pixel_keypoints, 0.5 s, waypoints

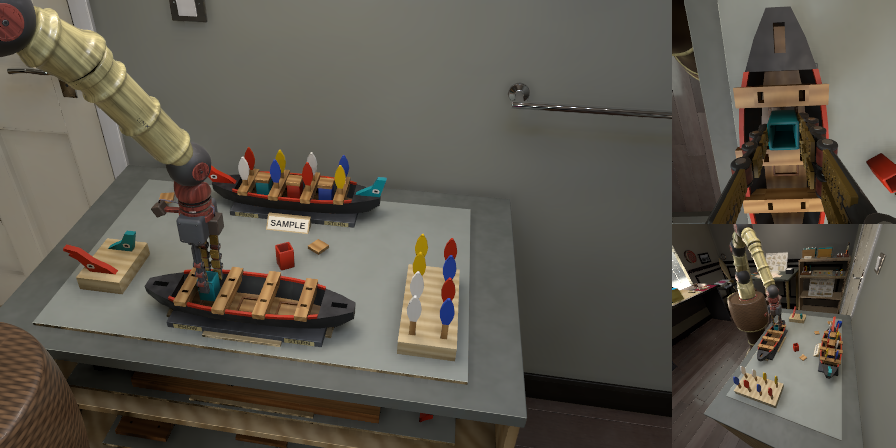R -273 113 1292, 0 81 59, 18 -58 80, 36. Base. Camera 966, -1 -81 -59

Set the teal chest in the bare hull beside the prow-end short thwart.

R364517506368596508376573503 B500500500
